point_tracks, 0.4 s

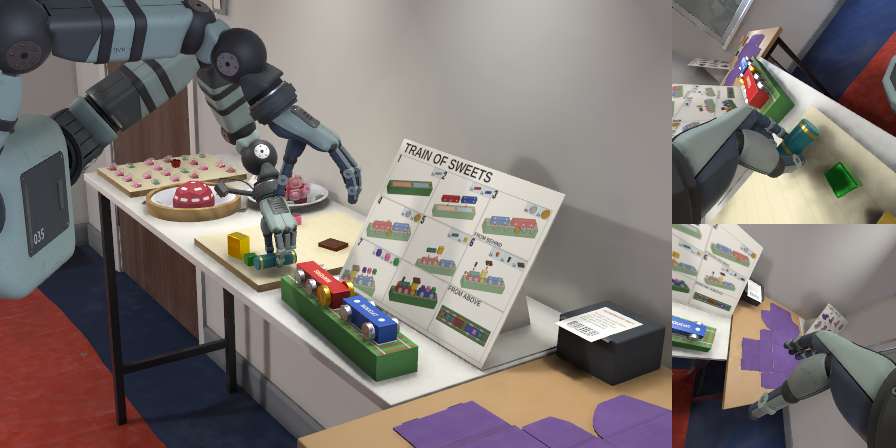R -26 -44 1217, -1 95 32, 99 5 -12, 81, tips 13 -10 103, 18 89 104, 3 90 105, -11 90 102. L -115 67 1770, -2 94 33, -50 -29 82, 13, tips 13 -20 104, 13 -56 105, 5 -37 59, -8 -34 52. Base. Camera 685, 1 -95 -33
0: (315.4, 100.0, 1.178)
1: (277.7, 188.2, 1.223)
2: (353.1, 191.8, 1.211)
3: (0.013, -0.010, 0.103)
4: (0.018, 0.089, 0.104)
5: (0.003, 0.090, 0.105)
6: (-0.011, 0.090, 0.102)
10: (274.7, 198.3, 1.730)
11: (271.0, 255.1, 1.783)
12: (278.7, 260.8, 1.756)
13: (0.013, -0.020, 0.104)
14: (0.013, -0.056, 0.105)
15: (0.005, -0.037, 0.059)
16: (-0.008, -0.034, 0.052)
base: (0.000, 0.000, 0.000)

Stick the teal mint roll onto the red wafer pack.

0: (314.8, 99.9, 1.177)
1: (277.1, 188.1, 1.222)
2: (352.5, 191.8, 1.210)
10: (278.0, 185.6, 1.705)
11: (275.1, 245.0, 1.751)
12: (281.7, 247.9, 1.737)
13: (0.014, -0.033, 0.102)
14: (0.015, -0.045, 0.102)
15: (0.005, -0.037, 0.056)
16: (-0.008, -0.034, 0.051)
